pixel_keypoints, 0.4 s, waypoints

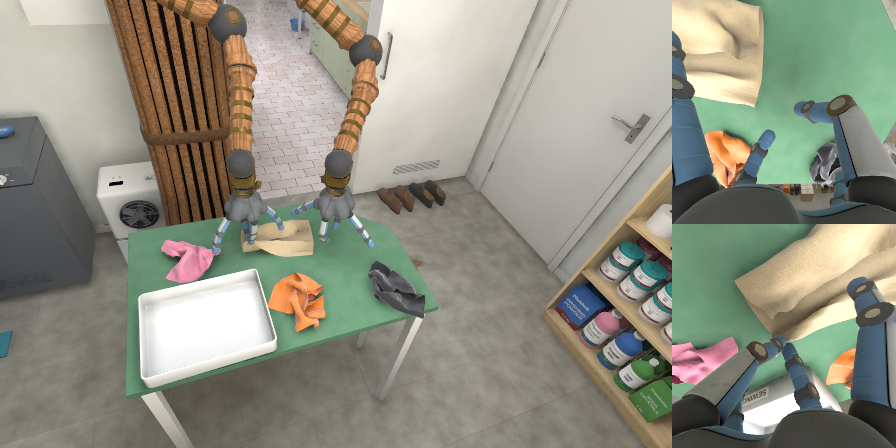R -288 45 1265, -6 77 63, 55 56 -63, 0, tips 0 -10 183, 116 0 177, 0 8 183, -116 0 177. L -17 26 1289, -9 71 70, 44 -61 66, 47, tips 0 33 179, 146 0 157, 0 -34 179, -145 0 158. Base. Camera 1860, 9 -70 -70

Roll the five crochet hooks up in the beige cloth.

R410476500t500523487i500500500m500471482r500500500 L491474498493507494483519503i500500500m500499500r500500500
